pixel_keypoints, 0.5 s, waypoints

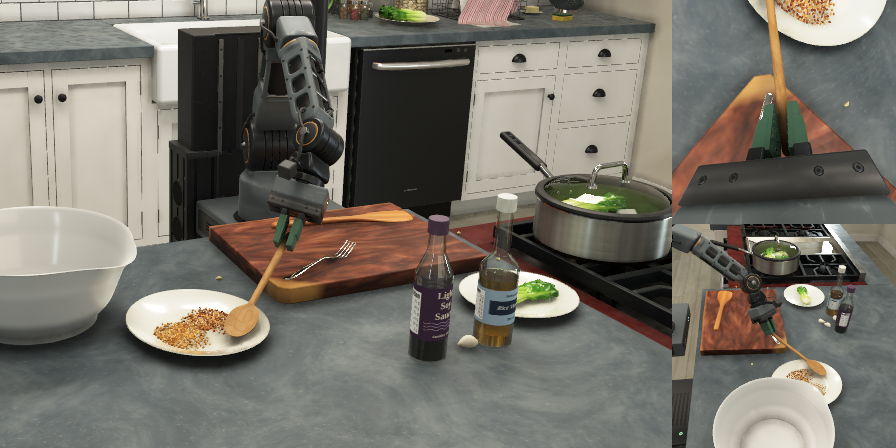R -88 28 1808, -30 92 -26, -95 -28 12, 11. Camera 1638, 5 -94 -33

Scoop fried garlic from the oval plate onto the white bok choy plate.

R470438502454534502443529502
